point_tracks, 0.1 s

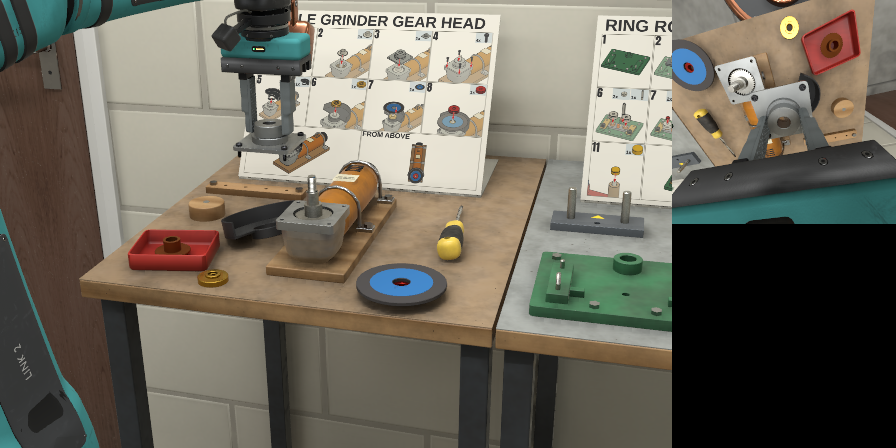R -90 -136 1264, 2 92 38, -95 -9 28, 41. Camera 532, -3 -93 -38
0: (263.9, 34.1, 1.218)
1: (289.7, 124.1, 1.255)
2: (247.5, 121.3, 1.272)

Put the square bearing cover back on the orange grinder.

0: (292.1, 35.2, 1.173)
1: (315.0, 128.2, 1.211)
2: (278.1, 126.0, 1.225)
